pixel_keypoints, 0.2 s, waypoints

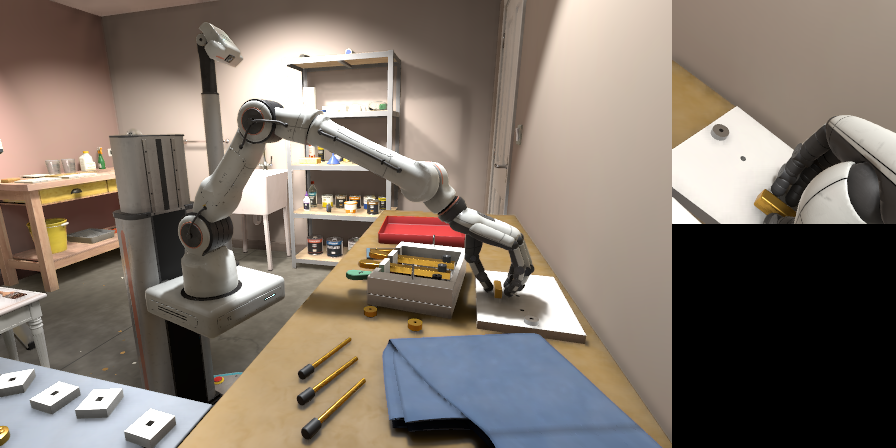R 367 135 852, 17 96 22, 95 -10 -29, 21, tips 22 47 176, 29 90 178, 5 89 178, -18 84 172, -40 89 155. Base. Camera 385, -2 -97 -24

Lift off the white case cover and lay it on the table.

R655513501646590504672587499t499488501i500503500m500503500r500508500l500507500 B500500500
